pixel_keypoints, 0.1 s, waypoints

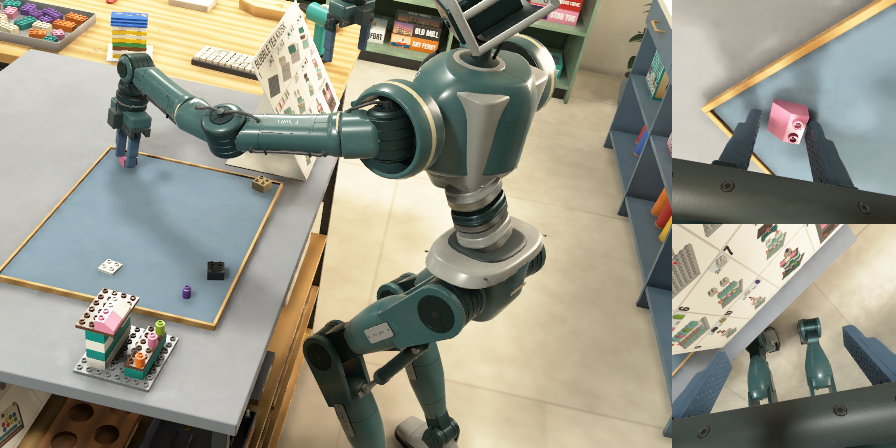R 22 -403 1877, -13 81 57, 66 -35 66, 110. L -466 -150 1794, -23 85 48, 58 52 -63, 44. Base. Camera 979, 13 -81 -57

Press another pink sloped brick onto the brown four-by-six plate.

L296324500296408500284388500 B500500500
